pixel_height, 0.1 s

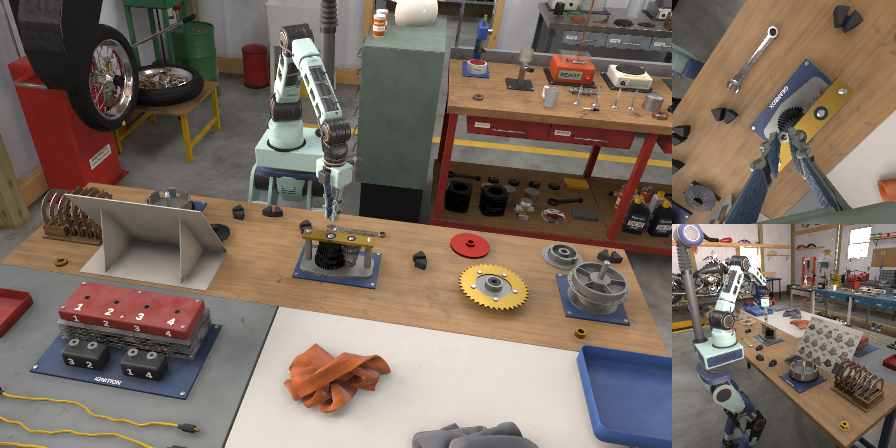R 13 925 1364, -2 100 1, 70 2 -71, 16. Base. Camera 1111, 2 58 82, 100 -3 0

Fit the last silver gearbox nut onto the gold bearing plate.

R347217185500452499484 B500500500
